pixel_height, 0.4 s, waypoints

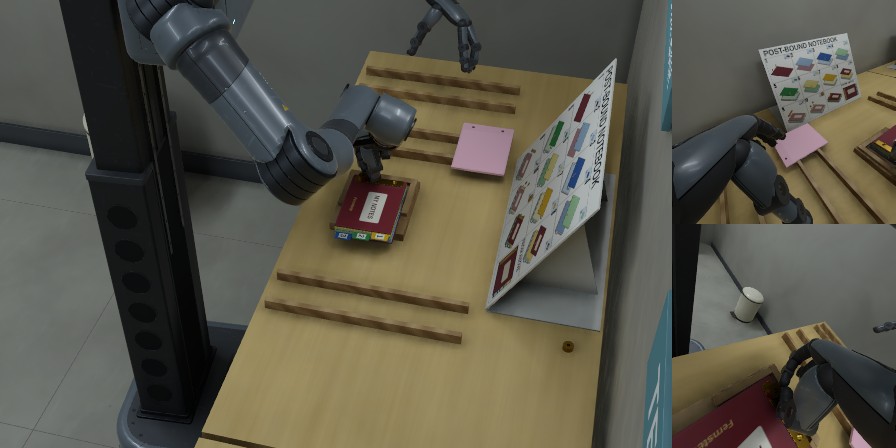R 41 1243 1512, 1 100 -2, -21 2 98, 0, tips 17 38 105, 25 54 107, 6 45 64, -13 42 57. L 186 1130 1735, -25 88 -41, -90 -5 43, 96, tips 17 12 122, 29 -105 124, 6 -107 125, -18 -107 121. Base. Camera 1288, -1 67 74, 100 2 0

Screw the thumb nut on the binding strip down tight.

R366174044502553499502t501493504i501504501m500499510r500498509 L439056158500500500500t500501500i500500500m500499500r500501500 B500500500
